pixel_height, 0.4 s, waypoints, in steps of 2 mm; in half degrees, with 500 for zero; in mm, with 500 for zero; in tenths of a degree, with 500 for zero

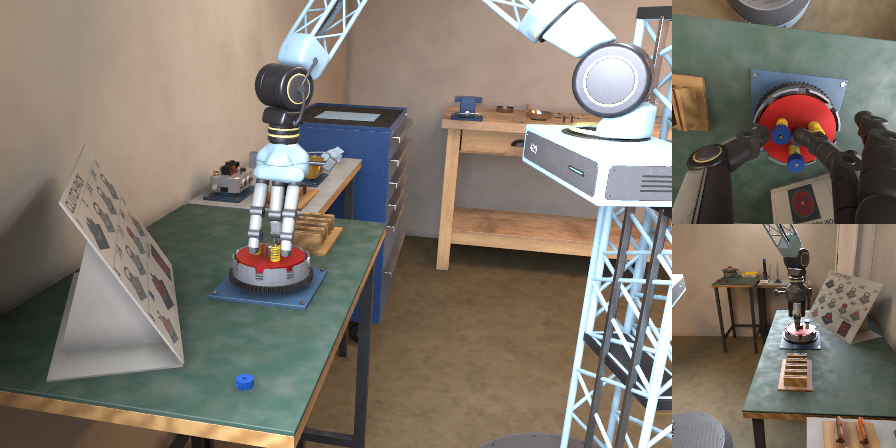R -93 391 1196, -1 100 0, -15 0 -99, 30, tips 0 -31 175, 30 100 174, 0 22 178, -30 99 174. Base. Camera 1353, 1 30 95, 100 -3 0

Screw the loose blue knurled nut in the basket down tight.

R282219491500495500511t500498500i500524484m500508500r500523484 B500500500
